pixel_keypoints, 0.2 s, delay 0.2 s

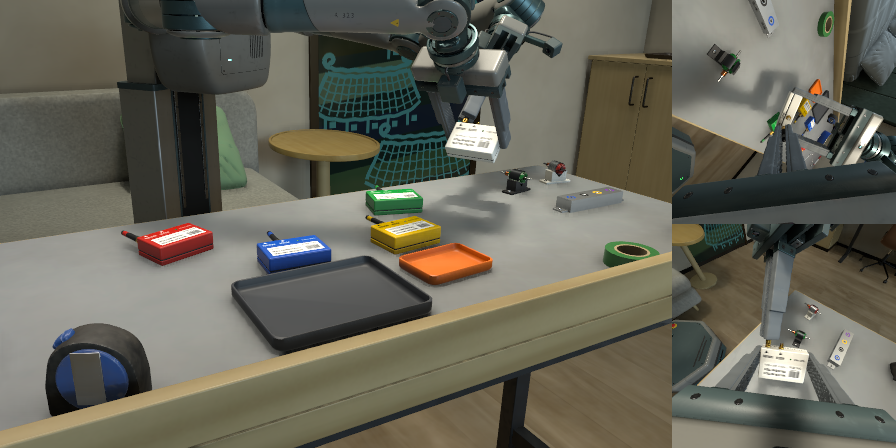R 229 -144 955, 36 53 77, 83 20 -52, 79. L 223 -185 986, -44 82 -37, 12 -35 -93, 7. Camera 1095, 0 -94 -34

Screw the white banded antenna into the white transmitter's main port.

R625287500614362496665371504 L655257500629327506634340494
